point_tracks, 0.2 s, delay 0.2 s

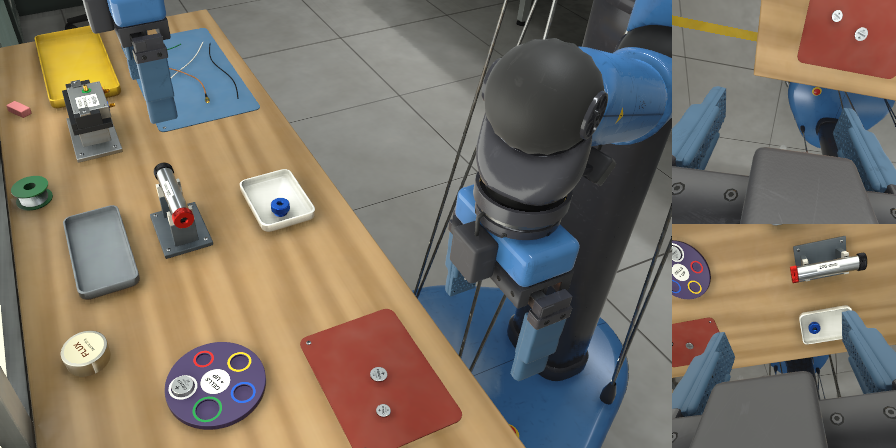R -205 -152 736, 1 75 66, -41 -60 69, 94. L 139 84 584, 1 75 66, -41 -60 69, 94. Camera 649, -1 -75 -66
0: (126.6, -20.9, 0.656)
1: (162.2, 111.1, 0.697)
2: (139.8, 64.1, 0.775)
10: (515.5, 215.0, 0.505)
11: (457.8, 276.1, 0.623)
12: (532.2, 366.7, 0.544)

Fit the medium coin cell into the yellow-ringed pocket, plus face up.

0: (126.4, -20.6, 0.657)
1: (162.0, 111.4, 0.697)
2: (139.6, 64.3, 0.775)
10: (492.4, 219.3, 0.523)
11: (451.6, 291.7, 0.628)
12: (496.6, 348.6, 0.577)
